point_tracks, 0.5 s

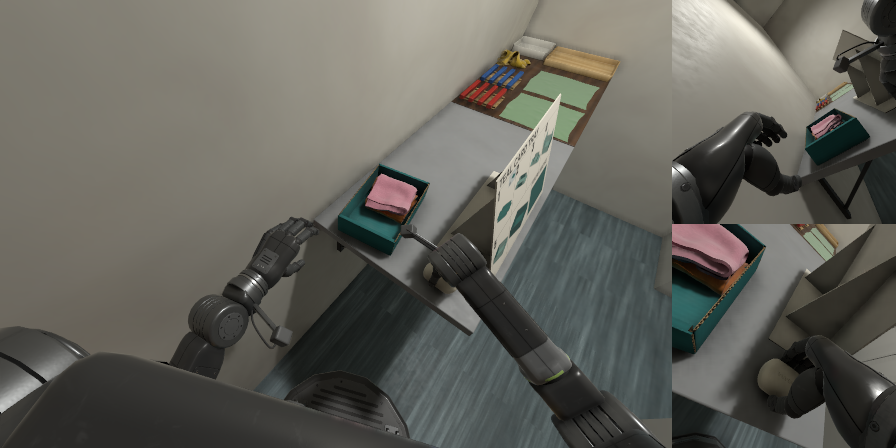R 255 122 671, -5 64 76, 68 -54 50, 50, tips 16 14 125, 21 79 125, 4 79 125, -13 77 122, -27 89 109. L -64 51 588, 37 -7 92, -36 91 21, 62, tips 15 -8 125, 21 -86 126, 4 -86 125, -13 -86 122, -27 -88 109. Base. Head 14 52. Camera 1431, 0 -61 -79
0: (457.5, 244.2, 0.579)
1: (431.4, 282.0, 0.653)
2: (445.3, 264.0, 0.688)
3: (0.016, 0.014, 0.125)
4: (0.021, 0.079, 0.125)
5: (0.004, 0.079, 0.125)
6: (-0.013, 0.077, 0.122)
7: (-0.027, 0.089, 0.109)
10: (272.7, 256.7, 0.477)
11: (299.0, 263.3, 0.597)
12: (311.7, 229.3, 0.580)
13: (0.015, -0.008, 0.125)
14: (0.021, -0.086, 0.126)
15: (0.004, -0.086, 0.125)
16: (-0.013, -0.086, 0.122)
17: (-0.027, -0.088, 0.109)
base: (0.000, 0.000, 0.000)
head: (0.245, 0.909)

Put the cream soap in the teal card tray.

0: (457.3, 236.9, 0.561)
1: (432.8, 274.3, 0.640)
2: (443.9, 259.5, 0.667)
3: (0.016, 0.031, 0.122)
4: (0.021, 0.070, 0.124)
5: (0.004, 0.073, 0.124)
6: (-0.012, 0.075, 0.122)
7: (-0.027, 0.087, 0.109)
10: (272.7, 256.8, 0.477)
11: (299.0, 263.3, 0.597)
12: (311.7, 229.3, 0.580)
